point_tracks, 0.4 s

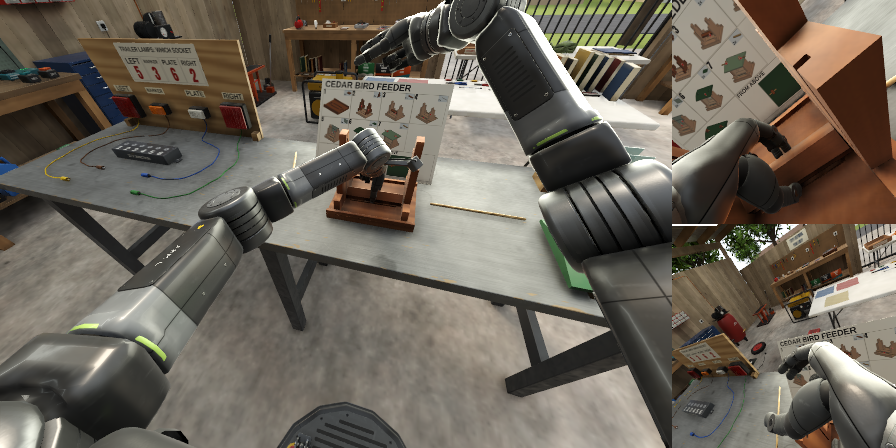R 59 -343 472, -85 14 50, 28 -69 67, 54, tips 15 12 125, 24 81 125, 6 81 125, -10 40 66, -22 39 59. L 118 -93 708, 0 69 72, -29 69 -66, 40, tips 16 -19 124, 24 -74 125, 6 -74 125, -10 -43 56, -22 -42 51. Base. Head 16 40. Camera 479, -3 -70 -71
0: (426.0, 20.9, 0.412)
1: (360.3, 58.7, 0.448)
2: (367.5, 51.3, 0.497)
3: (0.015, 0.012, 0.125)
4: (0.024, 0.081, 0.125)
5: (0.006, 0.081, 0.125)
6: (-0.010, 0.040, 0.066)
7: (-0.022, 0.039, 0.059)
10: (378.8, 157.4, 0.621)
11: (371.7, 198.7, 0.688)
12: (375.2, 186.6, 0.728)
13: (0.016, -0.019, 0.124)
14: (0.024, -0.074, 0.125)
15: (0.006, -0.074, 0.125)
16: (-0.010, -0.043, 0.056)
17: (-0.022, -0.042, 0.051)
base: (0.000, 0.000, 0.000)
head: (0.273, 0.695)

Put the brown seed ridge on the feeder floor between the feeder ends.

0: (425.8, 20.9, 0.412)
1: (360.1, 58.8, 0.448)
2: (367.4, 51.3, 0.497)
6: (-0.010, 0.041, 0.066)
7: (-0.021, 0.040, 0.058)
10: (378.8, 157.3, 0.621)
11: (371.5, 199.3, 0.686)
12: (375.4, 186.0, 0.730)
13: (0.016, -0.016, 0.124)
14: (0.023, -0.078, 0.125)
15: (0.007, -0.078, 0.126)
17: (-0.021, -0.041, 0.052)
